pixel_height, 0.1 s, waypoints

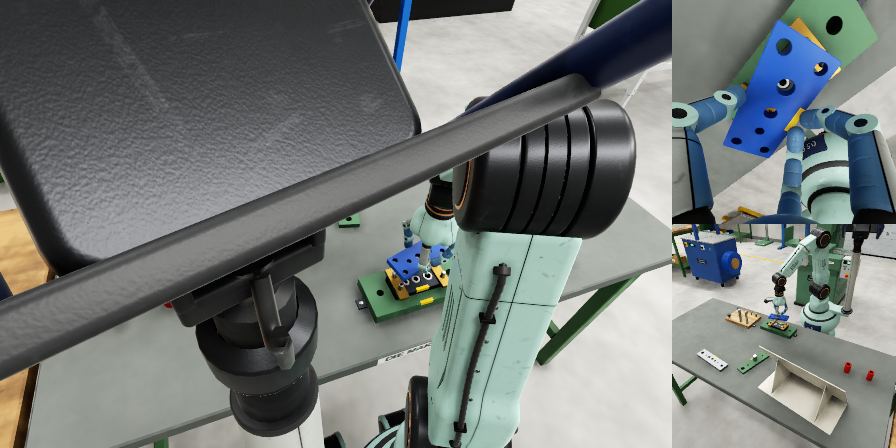R 208 630 501, 0 100 2, 55 2 -84, 45, tips 0 -47 146, 12 19 141, -9 19 141. Base. Camera 759, 2 73 69, 100 -3 0

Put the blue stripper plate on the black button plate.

R426262124500521500485t500536489i495476492m507474489 B500500500
